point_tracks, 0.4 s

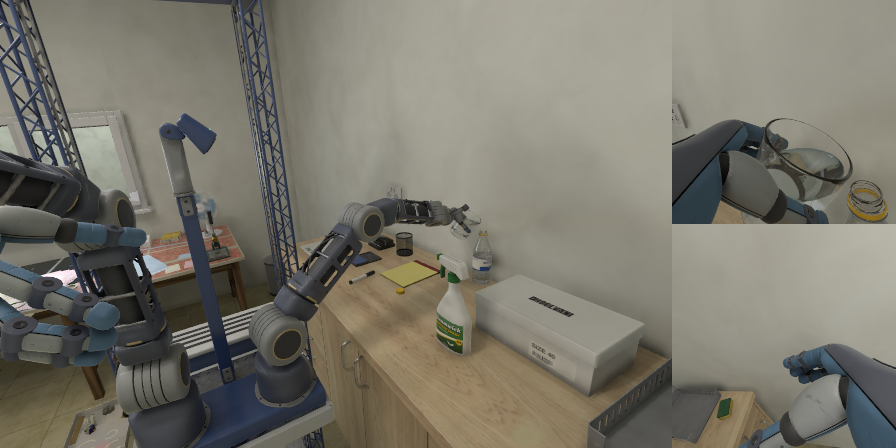R -156 35 224, 85 25 47, 32 47 -82, 81, tips 13 -10 103, 18 89 104, 3 90 105, -11 90 102. L 493 -1 1192, 78 55 31, -10 59 -80, 70, tips 12 2 105, 17 -81 106, 3 -79 105, -11 -79 102. Camera 1540, -9 -95 -30
0: (-146.1, 232.4, 0.167)
1: (132.0, 236.0, 0.266)
2: (95.8, 322.6, 0.183)
3: (0.013, -0.010, 0.103)
4: (0.018, 0.089, 0.104)
5: (0.003, 0.090, 0.105)
6: (-0.011, 0.090, 0.102)
10: (443.3, 204.9, 1.155)
11: (467.4, 229.8, 1.156)
12: (461.9, 216.0, 1.228)
13: (0.012, 0.002, 0.105)
14: (0.017, -0.081, 0.106)
15: (0.003, -0.079, 0.105)
16: (-0.011, -0.079, 0.102)

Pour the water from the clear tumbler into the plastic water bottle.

0: (-147.0, 232.8, 0.167)
1: (131.7, 236.2, 0.265)
2: (95.2, 322.9, 0.183)
10: (443.3, 204.6, 1.155)
11: (466.8, 228.3, 1.162)
12: (462.3, 216.8, 1.221)
13: (0.014, -0.036, 0.103)
14: (0.017, -0.064, 0.108)
15: (0.004, -0.068, 0.104)
16: (-0.010, -0.071, 0.102)
